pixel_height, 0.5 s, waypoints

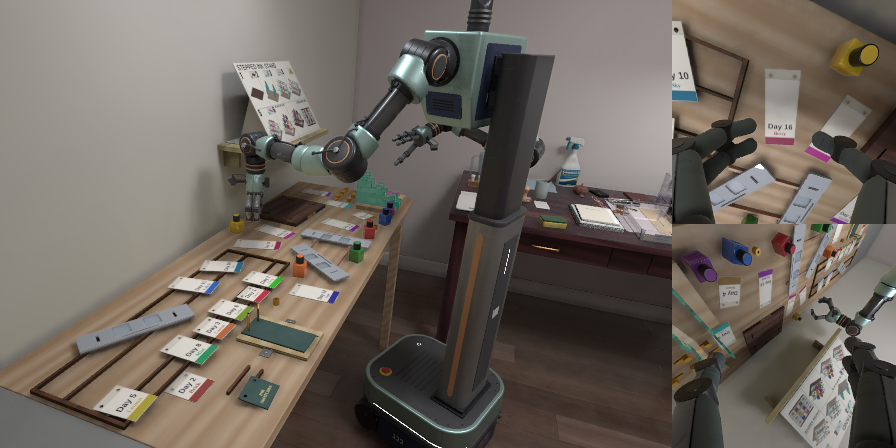R 249 363 1592, -80 50 -34, -16 -72 -68, 126, tips 0 -75 146, 12 74 147, -12 74 147. L -226 519 1270, 0 100 1, 2 -1 100, 56, tips 0 37 135, 12 -35 136, -12 -35 136. Base. Camera 615, 2 39 92, 100 -5 0

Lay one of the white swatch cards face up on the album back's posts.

R396151251t500500500i500500500m500500500 L256236027500500500501t500500500i500500500m500500500 B500500500
